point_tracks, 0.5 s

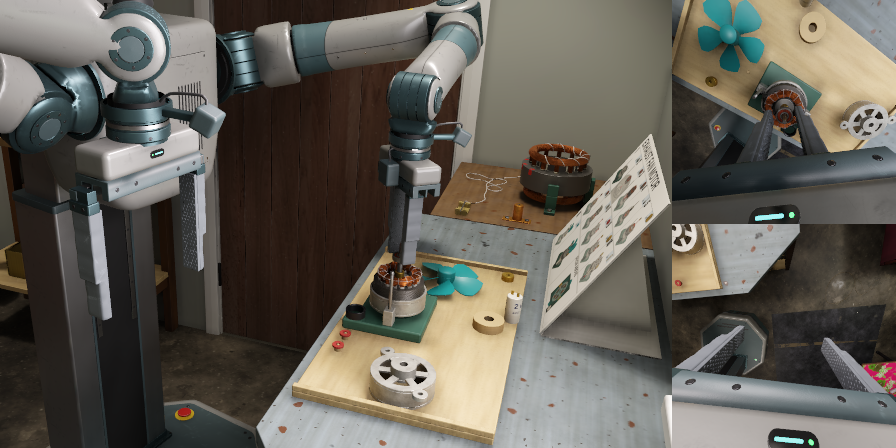R -206 62 788, -4 92 39, -53 31 -79, 128. L 109 45 1183, -4 92 39, 36 38 -85, 36. Base. Camera 635, 4 -92 -39
0: (141.2, 177.0, 0.741)
1: (194.7, 256.2, 0.846)
2: (95.1, 306.6, 0.730)
10: (406.3, 181.7, 1.137)
11: (408.1, 257.0, 1.159)
12: (393.2, 243.1, 1.207)
base: (0.000, 0.000, 0.000)

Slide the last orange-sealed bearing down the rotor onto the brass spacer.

0: (141.4, 176.8, 0.741)
1: (194.9, 256.0, 0.846)
2: (95.4, 306.4, 0.730)
10: (406.7, 181.5, 1.136)
11: (405.2, 253.7, 1.169)
12: (396.6, 245.7, 1.197)
